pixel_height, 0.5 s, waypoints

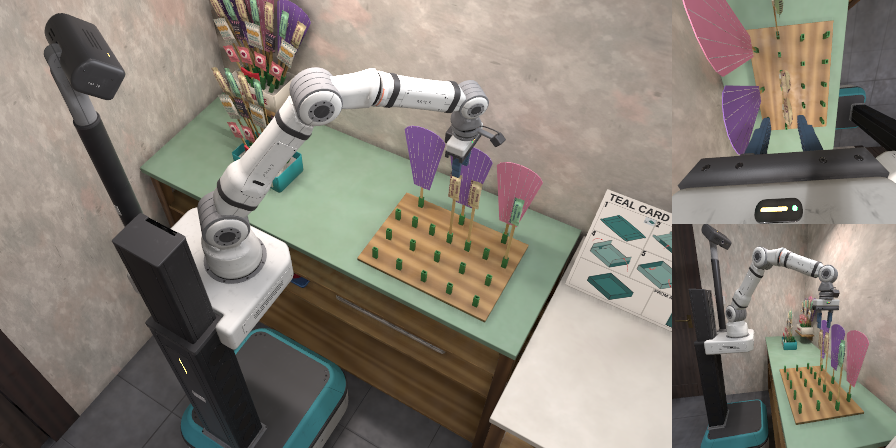R 255 1221 1155, 0 100 1, -54 1 -84, 38. Base. Camera 1566, -4 78 63, 100 5 0

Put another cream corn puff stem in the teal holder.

R457182281 B500500500
